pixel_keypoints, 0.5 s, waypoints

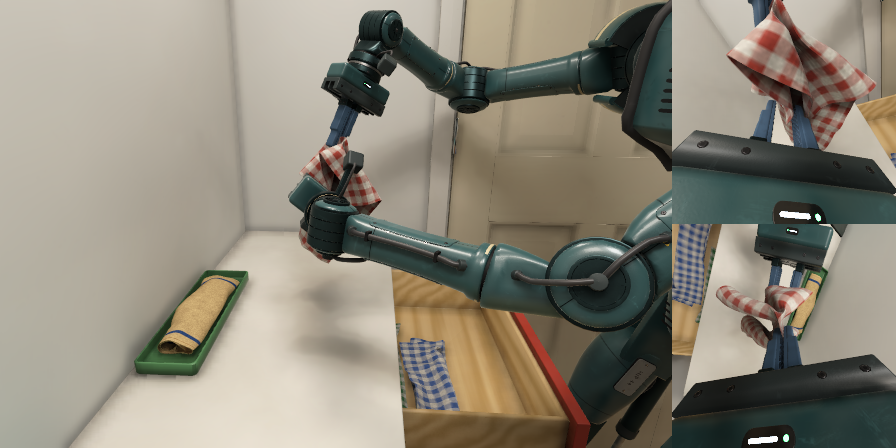R -1 -144 791, -38 93 4, -74 -28 -62, 2. L -25 -47 785, -10 -24 96, 77 60 23, 23. Base. Camera 1208, 0 -95 -32

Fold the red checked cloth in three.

R525281500502379498495374502 L490480500490464497479451503 B500500500
